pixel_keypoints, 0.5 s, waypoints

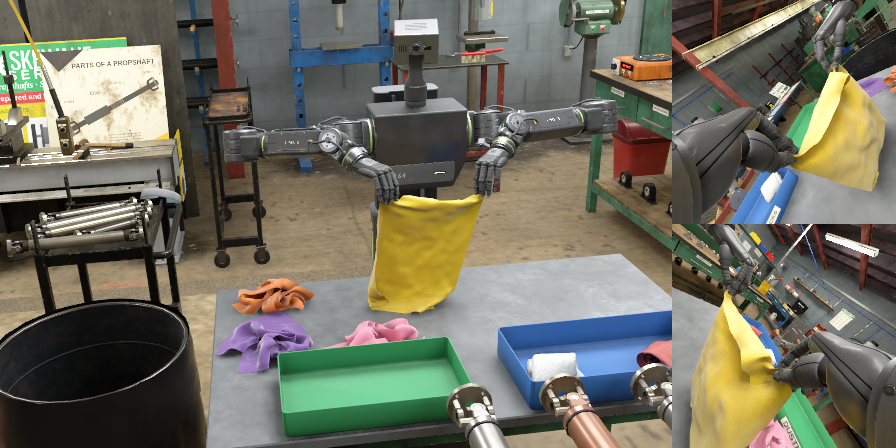R 132 -63 1845, 35 93 8, 67 -19 -71, 0, tips 15 42 104, 17 54 106, 3 40 106, -11 41 102, -23 42 92. L 360 -82 1867, -20 98 2, 55 9 83, 0, tips 13 -33 105, 21 -40 105, 4 -40 106, -10 -38 103, -24 -40 92. Base. Camera 1735, -4 -93 -37

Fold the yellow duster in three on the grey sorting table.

R563367477580438470586433469t499513494i500492498m501494497r500500500l500500500 L690353478682426472679422468t502482493i496509496m500506497r500499500l500499500 B500500500
